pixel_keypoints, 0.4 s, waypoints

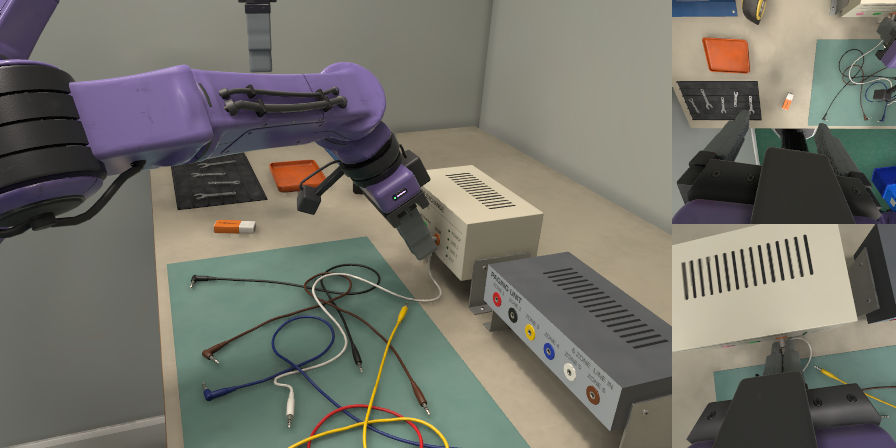R 106 25 734, 48 71 51, 30 42 -86, 6. L -104 -233 813, 0 90 44, 11 43 -89, 94. Camera 400, 0 -90 -44

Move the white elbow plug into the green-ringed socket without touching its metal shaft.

R533419497572524493579535500 L420122500
